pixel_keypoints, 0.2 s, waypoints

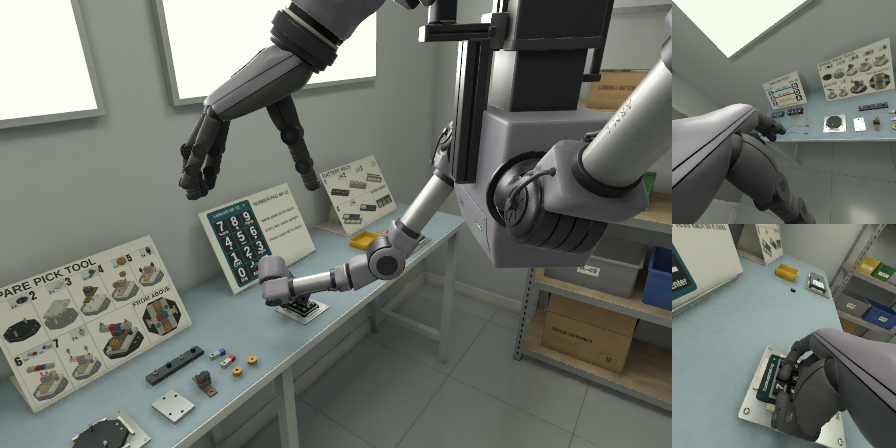R -142 254 1306, -16 83 54, 72 -27 64, 6, tips 15 30 108, 22 60 109, 5 44 67, -12 41 59, -27 39 53. L -86 -47 446, 3 92 39, 100 -2 -5, 96, tips 15 12 123, 26 -105 124, 5 -106 125, -16 -106 122, -40 -102 103. Base. Camera 759, -3 -92 -39

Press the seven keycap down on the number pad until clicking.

R459575500451621498459614502t500498500i500502500m500500499r500500500l500500500 L408258500
